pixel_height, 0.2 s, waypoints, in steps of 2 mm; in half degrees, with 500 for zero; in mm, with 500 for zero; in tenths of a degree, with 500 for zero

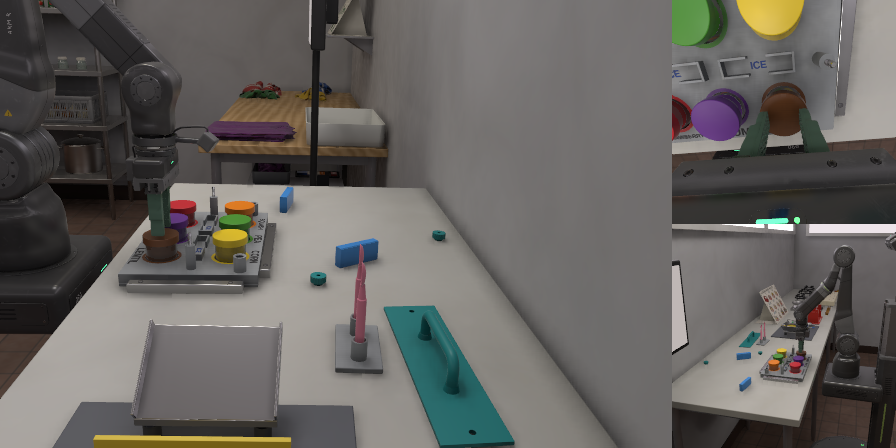R -282 326 897, 0 100 0, 5 0 -100, 34. Base. Camera 1268, 1 33 94, 100 -4 0

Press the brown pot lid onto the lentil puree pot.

R160228467500500500500 B500500500
